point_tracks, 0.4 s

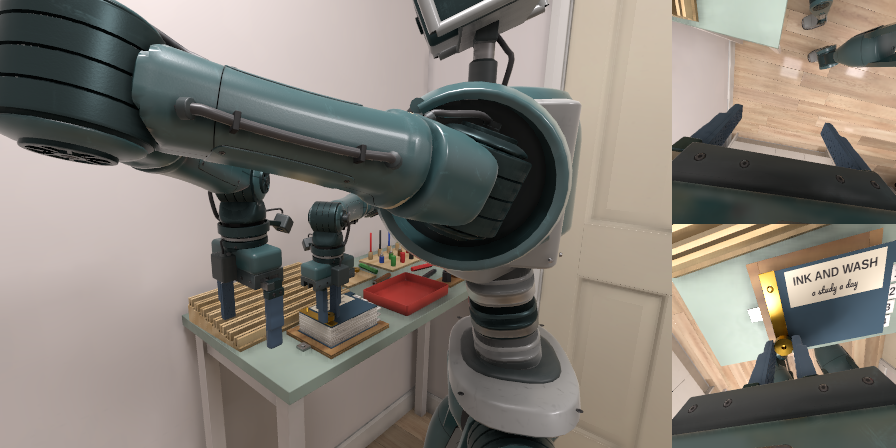R -15 189 841, 1 97 24, 71 -18 69, 24. L -125 144 581, 1 97 23, 70 16 -69, 110. Base. Camera 452, -1 -97 -23
0: (327.1, 258.5, 0.812)
1: (320.4, 316.1, 0.826)
2: (335.3, 309.2, 0.856)
10: (243.9, 242.7, 0.554)
11: (275.6, 338.0, 0.536)
12: (225.8, 308.4, 0.626)
base: (0.000, 0.000, 0.000)

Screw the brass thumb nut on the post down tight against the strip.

0: (327.6, 258.5, 0.812)
1: (319.4, 313.2, 0.839)
2: (337.1, 311.7, 0.845)
10: (244.1, 242.5, 0.554)
11: (275.7, 337.8, 0.537)
12: (225.9, 308.3, 0.627)
